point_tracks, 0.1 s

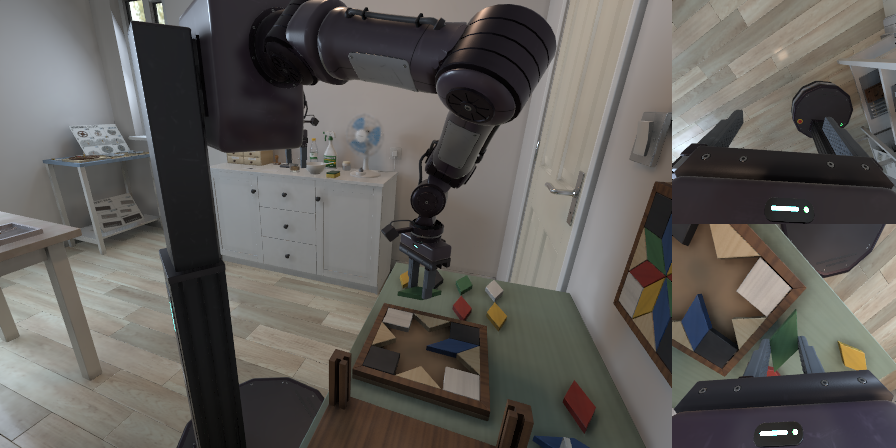R 187 142 724, 0 94 34, -43 -31 85, 37. L -149 -230 1216, -1 94 34, 54 29 -79, 110. Base. Camera 442, 1 -94 -34
0: (424.2, 237.1, 0.683)
1: (427.5, 293.3, 0.700)
2: (410.9, 281.1, 0.749)
10: (293.9, 127.9, 1.175)
11: (303.1, 163.8, 1.164)
12: (287.5, 159.0, 1.267)
base: (0.000, 0.000, 0.000)

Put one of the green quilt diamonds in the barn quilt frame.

0: (429.0, 241.2, 0.664)
1: (432.9, 297.9, 0.684)
2: (414.2, 287.1, 0.725)
10: (293.8, 127.9, 1.175)
11: (303.1, 163.9, 1.164)
12: (287.5, 159.0, 1.267)
